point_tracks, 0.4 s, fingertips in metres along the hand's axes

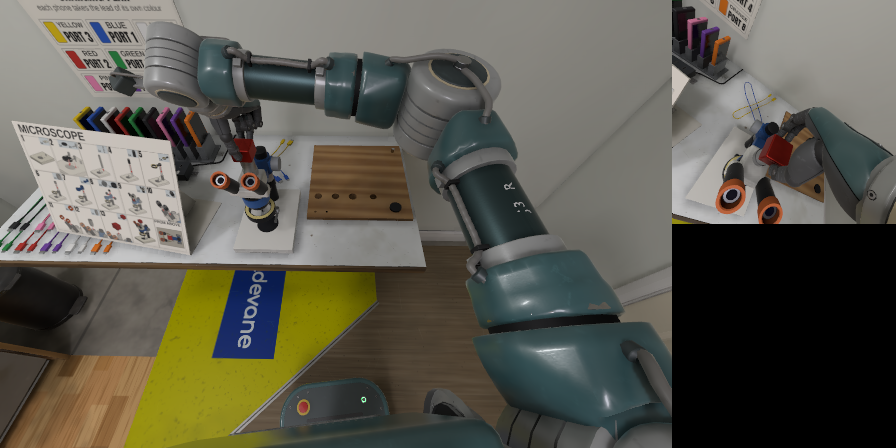R -197 -167 530, 1 56 83, 6 -83 56, 45, tips 15 15 125, 24 75 126, 6 75 125, -10 42 56, -22 41 52. Base. Head -6 55. Camera 620, 0 -58 -82
0: (217.9, 85.0, 0.430)
1: (236.3, 153.5, 0.512)
2: (244.6, 133.2, 0.548)
3 thumb: (0.015, 0.015, 0.125)
4 index: (0.024, 0.075, 0.126)
5 middle: (0.006, 0.075, 0.125)
6 ring: (-0.010, 0.042, 0.056)
7 little: (-0.022, 0.041, 0.052)
base: (0.000, 0.000, 0.000)
head: (-0.103, 0.953)

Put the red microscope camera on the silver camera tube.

0: (184.3, 81.3, 0.370)
1: (219.4, 157.8, 0.457)
2: (224.2, 130.4, 0.492)
3 thumb: (0.015, 0.013, 0.125)
4 index: (0.024, 0.081, 0.126)
5 middle: (0.006, 0.080, 0.125)
6 ring: (-0.010, 0.040, 0.062)
7 little: (-0.021, 0.039, 0.057)
